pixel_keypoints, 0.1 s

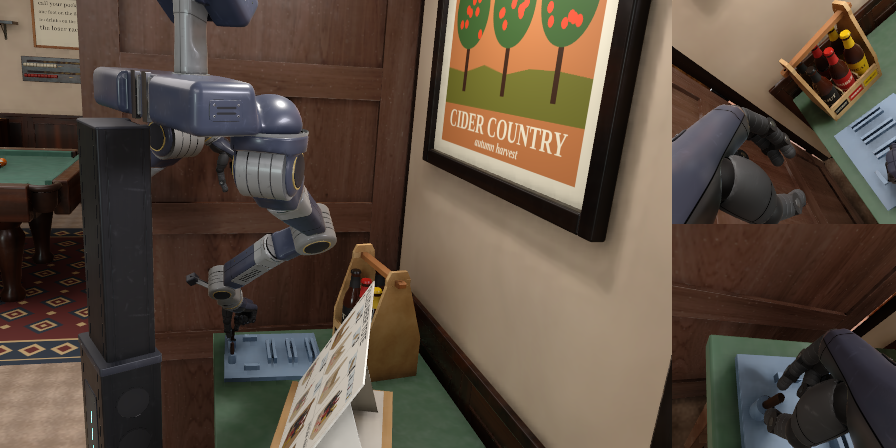R -280 289 1593, -16 91 39, 36 -32 88, 10, tips 15 29 124, 15 65 125, 6 43 74, -10 40 66, -21 40 59. L -279 -100 1594, -5 96 26, -99 -2 -12, 31, tips 15 -24 125, 24 -70 125, 7 -70 125, -10 -40 66, -22 -39 59. Base. Camera 788, 6 -96 -27

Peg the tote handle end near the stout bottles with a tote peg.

R402600500396659502399653498t500504500i501495500m500500500r500500500l500500499 L398379500391444500405445500t500500500m500501500r500500500l500500500 B500500500
